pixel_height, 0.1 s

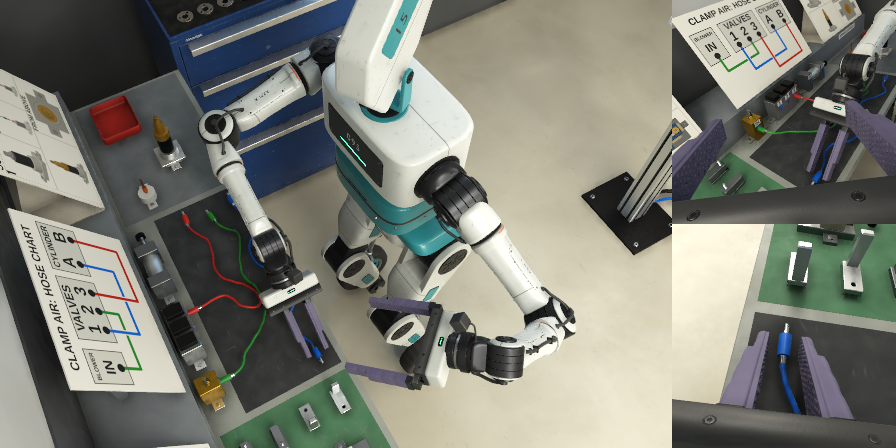R -82 1443 539, 36 66 -66, -87 0 -49, 32. L 26 1168 460, -90 33 30, 33 5 94, 128. Base. Camera 1463, -2 86 51, 100 2 0

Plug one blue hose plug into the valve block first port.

R314348017500500500500 L364334294 B500500500
